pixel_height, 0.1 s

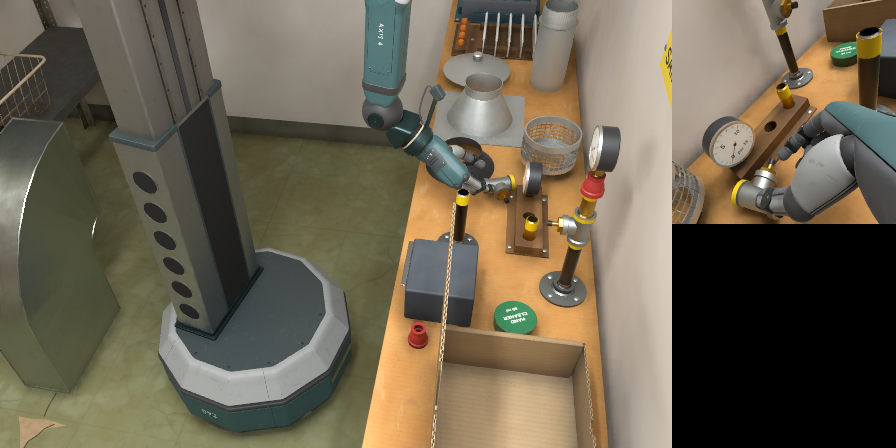R 242 798 942, 78 54 31, 20 27 -94, 25, tips 15 20 125, 15 75 126, 6 44 74. Base. Camera 862, -4 70 72, 100 5 0

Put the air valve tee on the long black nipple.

R478181037504502495503t500498500i500502500m500500500 B500500500
